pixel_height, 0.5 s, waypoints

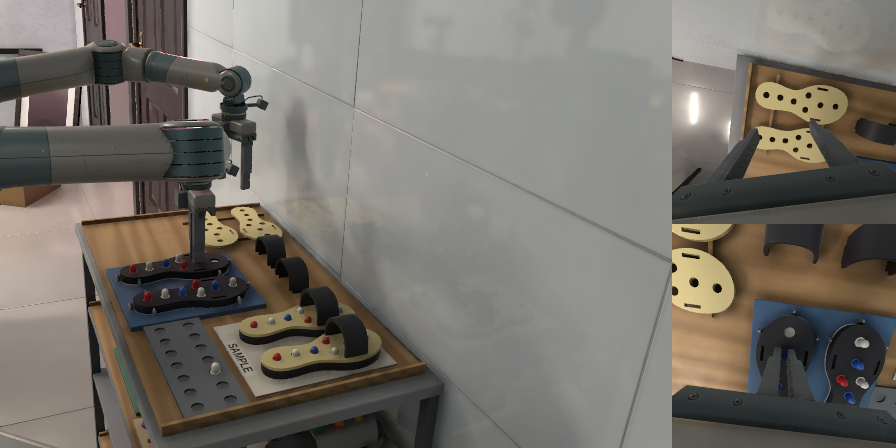R -269 670 1410, 0 100 0, 44 0 -90, 12. L -231 590 1718, 0 100 0, 71 0 -70, 90. Base. Camera 726, 3 38 93, 100 -7 0

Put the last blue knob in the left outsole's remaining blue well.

R196256052500500500516 L232179135500500500500 B500500500
